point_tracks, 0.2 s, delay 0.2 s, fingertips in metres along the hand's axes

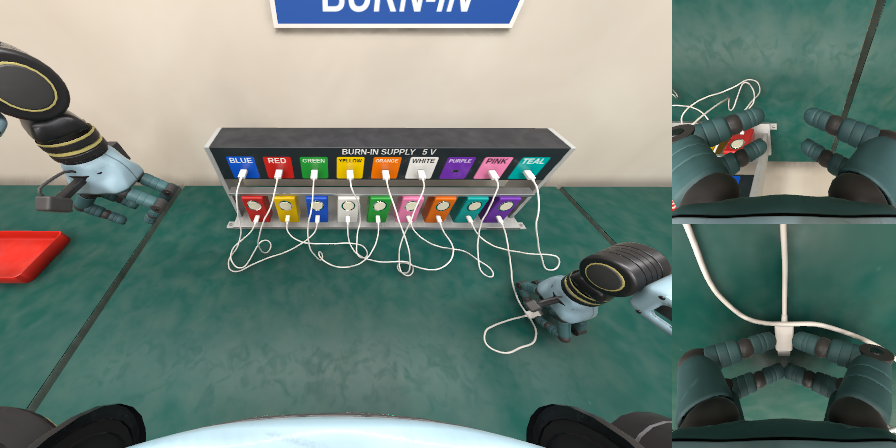R 460 204 511, 13 62 78, -22 -75 63, 13, tips 19 -14 109, 19 15 109, -19 7 109, -19 -7 109. L -345 -12 410, 0 64 77, -100 0 -1, 34, tips 19 25 110, 19 -25 109, -19 -25 109, -19 25 110. Base. Head 0 50. Camera 518, 0 -64 -77
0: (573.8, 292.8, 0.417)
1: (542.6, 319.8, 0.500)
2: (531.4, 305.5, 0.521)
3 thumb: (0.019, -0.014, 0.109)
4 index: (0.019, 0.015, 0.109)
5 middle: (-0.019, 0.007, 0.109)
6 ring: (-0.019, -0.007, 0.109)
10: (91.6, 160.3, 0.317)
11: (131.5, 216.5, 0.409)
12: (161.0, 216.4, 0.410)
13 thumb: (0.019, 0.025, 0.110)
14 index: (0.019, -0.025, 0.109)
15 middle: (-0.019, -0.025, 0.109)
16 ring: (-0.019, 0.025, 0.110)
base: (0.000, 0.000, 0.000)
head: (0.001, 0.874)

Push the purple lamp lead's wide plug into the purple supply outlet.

0: (576.9, 291.3, 0.415)
1: (542.8, 315.8, 0.502)
2: (535.8, 307.0, 0.514)
3 thumb: (0.019, -0.008, 0.106)
4 index: (0.019, 0.007, 0.104)
5 middle: (-0.019, 0.001, 0.104)
6 ring: (-0.019, -0.001, 0.104)
10: (91.4, 160.3, 0.317)
11: (131.4, 216.5, 0.409)
12: (160.9, 216.4, 0.410)
14 index: (0.019, -0.025, 0.110)
16 ring: (-0.019, 0.025, 0.109)
head: (0.000, 0.873)
